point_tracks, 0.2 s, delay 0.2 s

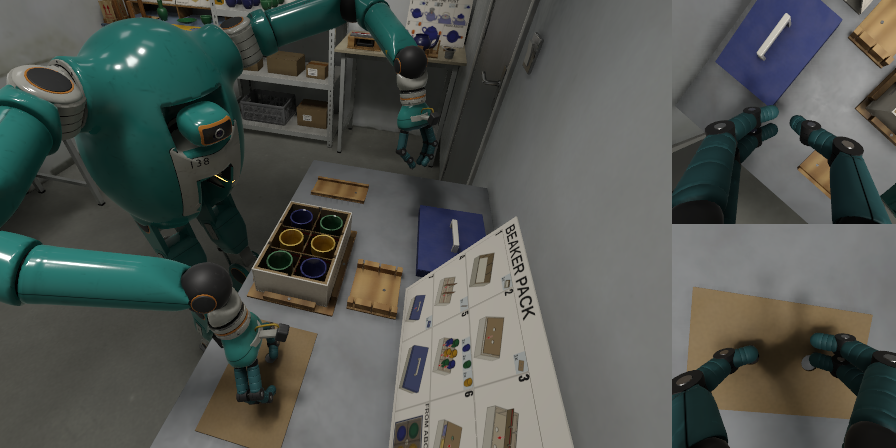R -118 272 616, 29 77 56, -6 60 -80, 52, tips 0 -35 133, 12 34 134, -12 34 134. L 211 -163 880, 17 87 47, -90 33 -27, 12, tips 0 15 146, 12 -14 146, -12 -14 147. Base. Camera 645, 3 -74 -67
0: (240.7, 333.8, 0.548)
1: (274.0, 354.6, 0.644)
2: (265.6, 392.6, 0.587)
3: (0.000, -0.035, 0.133)
4: (0.012, 0.034, 0.134)
5: (-0.012, 0.034, 0.134)
10: (413.1, 113.3, 0.824)
11: (410.9, 162.0, 0.876)
12: (421.2, 158.6, 0.885)
13: (0.000, 0.015, 0.146)
14: (0.012, -0.014, 0.146)
15: (-0.012, -0.014, 0.147)
base: (0.000, 0.000, 0.000)

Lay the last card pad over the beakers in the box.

0: (236.9, 337.5, 0.562)
1: (270.7, 357.3, 0.658)
2: (262.1, 395.0, 0.600)
3: (0.000, -0.036, 0.133)
5: (-0.012, 0.034, 0.133)
10: (413.0, 113.3, 0.824)
11: (410.8, 162.0, 0.876)
12: (421.2, 158.6, 0.885)
